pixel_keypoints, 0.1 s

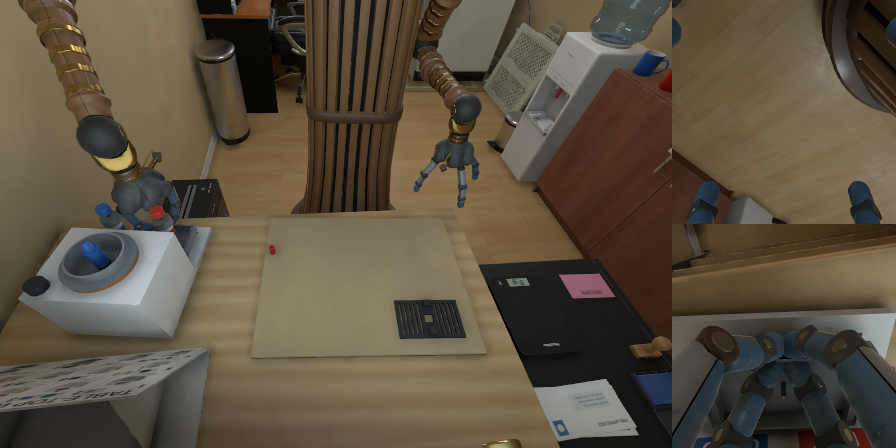R -460 2 847, 2 62 78, 67 57 -47, 2, tips 0 -11 177, 10 -1 178, -1 11 178, -11 1 178. L 395 -151 1121, 7 64 76, -97 21 -9, 195, tips 0 110 179, 110 0 179, 0 -110 179, -110 0 179. Base. Camera 1492, 4 -65 -76

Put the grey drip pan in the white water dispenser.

R305454495326498494329503498t500522485i466505473m508468476r531492475 L616395500 B500500500
